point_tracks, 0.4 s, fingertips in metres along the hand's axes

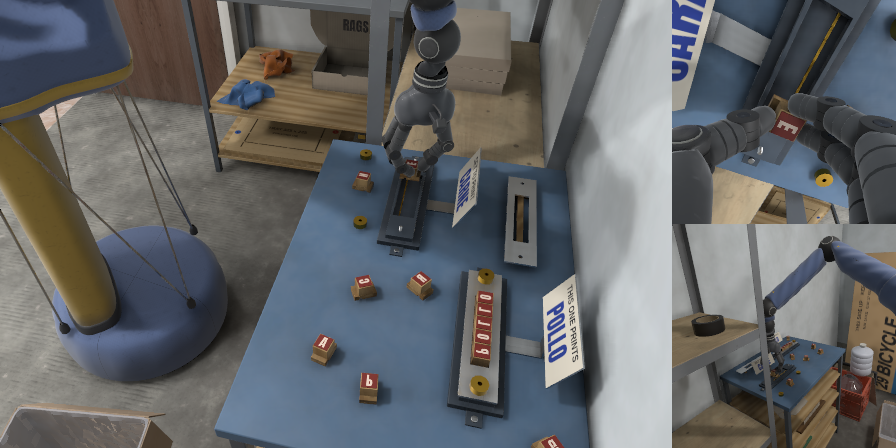R 157 -120 1105, -4 71 71, -99 8 -14, 13, tips 0 -19 175, 15 13 175, -15 22 178. Base. Camera 761, -1 -71 -70
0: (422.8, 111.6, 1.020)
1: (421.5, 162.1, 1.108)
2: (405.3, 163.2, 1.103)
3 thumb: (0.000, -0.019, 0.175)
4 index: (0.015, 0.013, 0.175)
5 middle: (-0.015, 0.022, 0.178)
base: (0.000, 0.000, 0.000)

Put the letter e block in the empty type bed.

0: (424.0, 113.0, 1.031)
1: (419.5, 163.1, 1.118)
2: (409.8, 163.7, 1.115)
3 thumb: (0.000, -0.011, 0.173)
4 index: (0.015, 0.011, 0.174)
5 middle: (-0.015, 0.008, 0.173)
